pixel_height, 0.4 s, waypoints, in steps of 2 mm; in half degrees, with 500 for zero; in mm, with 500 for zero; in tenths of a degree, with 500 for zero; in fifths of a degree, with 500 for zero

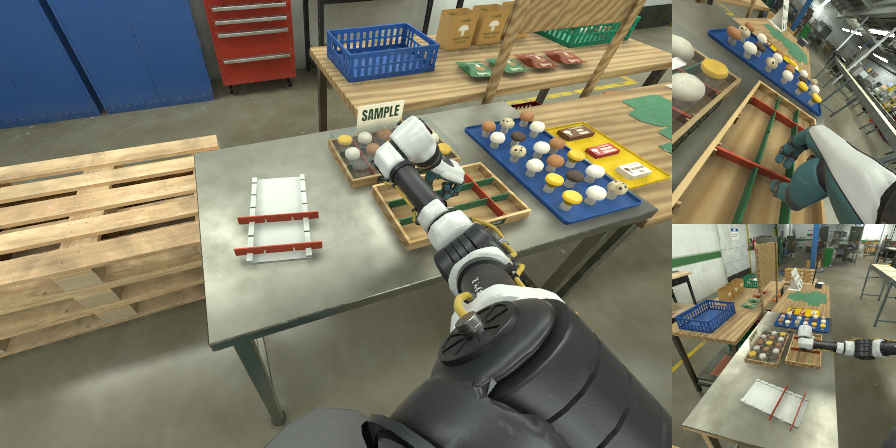R 278 570 641, 5 100 0, 98 -5 18, 23, tips 15 27 124, 24 64 126, 6 64 125, -10 41 64, -22 39 58. Base. Head -43 46. Camera 1471, 1 73 68, 100 -1 0

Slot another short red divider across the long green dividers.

R415194461502475503502t500500500i500503500m500502500r500499502l501500501 B500500500 E501500
